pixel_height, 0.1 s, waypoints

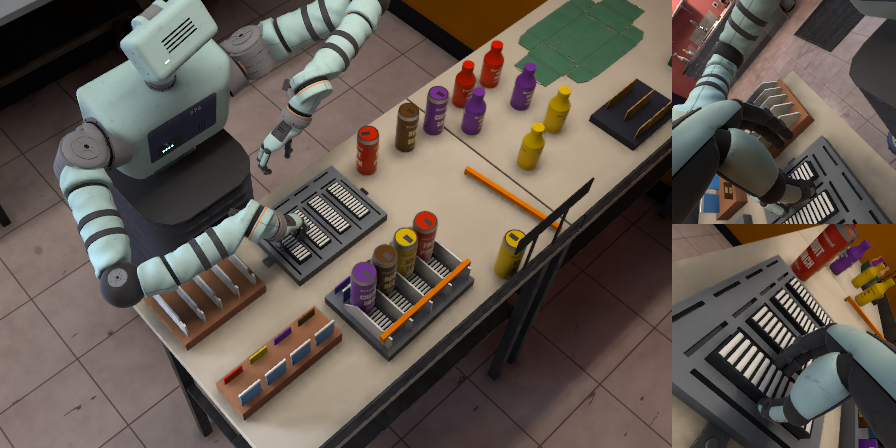R -104 1469 961, -2 100 -2, 75 3 66, 31, tips 12 17 104, 20 60 105, 5 60 105. L -130 1327 1079, 0 100 0, 73 0 68, 46, tips 13 -10 105, 20 -69 105, 6 -69 105. Base. Camera 1511, 0 82 57, 100 0 0

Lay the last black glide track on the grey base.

R289241040500500499485t501514497i499492498m500493498 L276160184499500500501t500501500m500499500 B500499500
